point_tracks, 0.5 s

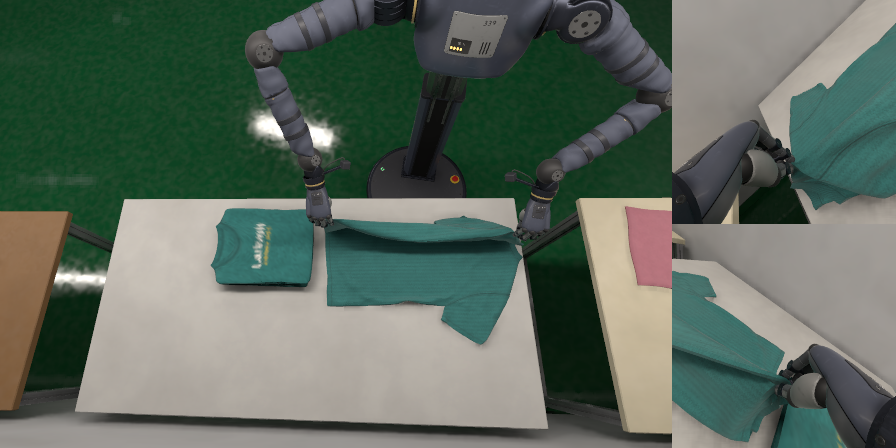R -21 -12 1224, 19 45 87, 4 89 -46, 0, tips 16 45 124, 22 57 127, 3 48 126, -13 47 122, -28 48 109. L 580 27 1194, 4 44 90, 21 -88 43, 0, tips 14 -42 125, 23 -53 126, 7 -48 125, -12 -47 122, -27 -49 109. Base. Camera 2107, -6 -34 -94
0: (320.4, 200.8, 1.119)
1: (328.5, 216.5, 1.229)
2: (328.7, 221.9, 1.220)
3: (0.016, 0.045, 0.124)
4: (0.022, 0.057, 0.127)
5: (0.003, 0.048, 0.126)
6: (-0.013, 0.047, 0.122)
7: (-0.028, 0.048, 0.109)
10: (533.6, 214.1, 1.087)
11: (517.3, 228.8, 1.198)
12: (517.3, 234.4, 1.190)
13: (0.014, -0.042, 0.125)
14: (0.023, -0.053, 0.126)
15: (0.007, -0.048, 0.125)
16: (-0.012, -0.047, 0.122)
17: (-0.027, -0.049, 0.109)
base: (0.000, 0.000, 0.000)

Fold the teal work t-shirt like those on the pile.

0: (323.1, 219.7, 1.141)
1: (329.7, 231.9, 1.254)
2: (330.0, 237.4, 1.245)
3: (0.021, 0.083, 0.102)
4: (0.019, 0.030, 0.115)
5: (0.005, 0.037, 0.119)
10: (528.8, 240.2, 1.116)
11: (513.3, 249.3, 1.231)
12: (513.0, 255.1, 1.224)
13: (0.020, -0.082, 0.101)
14: (0.018, -0.027, 0.113)
15: (0.005, -0.039, 0.119)
16: (-0.012, -0.048, 0.122)
17: (-0.028, -0.049, 0.109)
